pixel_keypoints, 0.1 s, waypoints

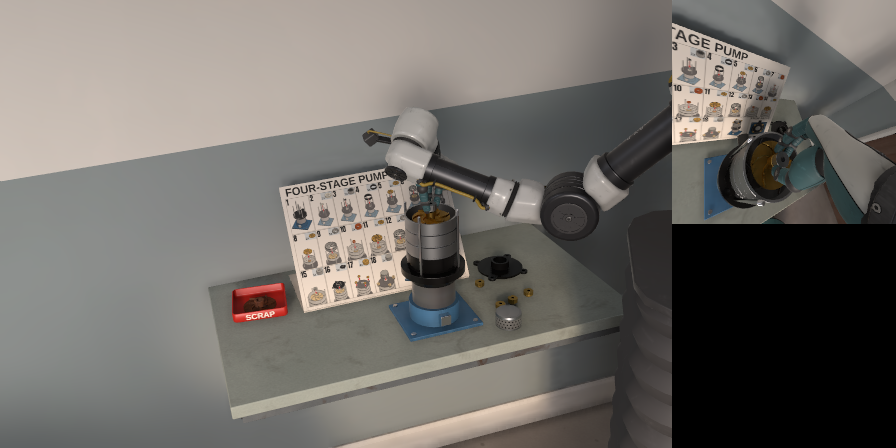R 197 -44 1461, 9 90 43, 44 -42 79, 18, tips 15 29 124, 24 60 126, 6 63 125, -10 43 56, -22 42 51. Base. Camera 880, -9 -90 -43

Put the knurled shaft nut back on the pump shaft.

R590387500592476494593460505t500494500i500511500m500507500r500499503l501498502 B500500500
